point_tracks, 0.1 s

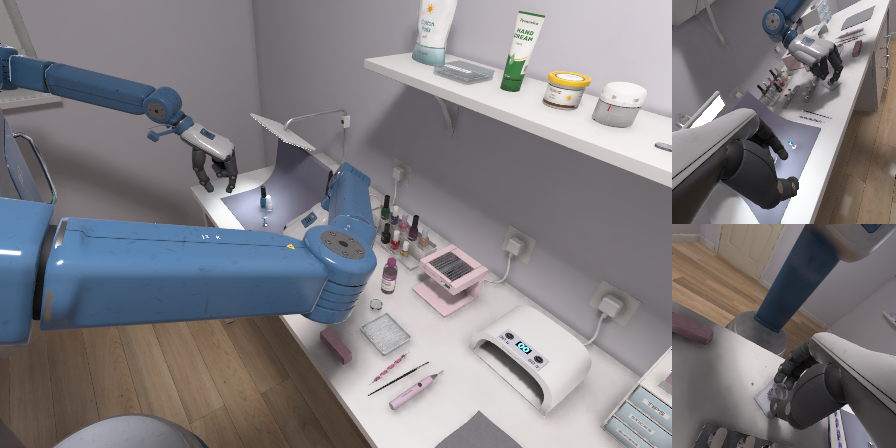R -77 135 1063, -3 80 60, -91 23 -35, 25, tips 21 43 177, 34 88 178, 9 89 178, -15 60 80, -31 59 73. L -359 -114 1211, -3 81 59, -100 -3 -1, 19, tips 21 -38 176, 22 -95 178, 9 -62 105, -14 -57 93, -30 -56 84. Camera 779, 3 -81 -59
0: (305.7, 238.2, 0.992)
1: (314.1, 270.6, 1.071)
2: (298.7, 275.1, 1.055)
3: (0.021, 0.043, 0.177)
4: (0.034, 0.088, 0.178)
5: (0.009, 0.089, 0.178)
6: (-0.015, 0.060, 0.080)
7: (-0.031, 0.059, 0.073)
10: (212.4, 150.4, 1.140)
11: (212.1, 185.9, 1.211)
12: (224.9, 186.3, 1.211)
13: (0.021, -0.038, 0.176)
14: (0.022, -0.095, 0.178)
15: (0.009, -0.062, 0.105)
16: (-0.014, -0.057, 0.093)
17: (-0.030, -0.056, 0.084)

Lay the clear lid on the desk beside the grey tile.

0: (305.7, 236.8, 0.990)
1: (311.5, 270.2, 1.066)
2: (301.3, 273.2, 1.056)
3: (0.022, 0.050, 0.174)
4: (0.034, 0.085, 0.177)
5: (0.009, 0.084, 0.177)
6: (-0.014, 0.060, 0.080)
7: (-0.030, 0.059, 0.073)
13: (0.021, -0.037, 0.177)
15: (0.009, -0.061, 0.105)
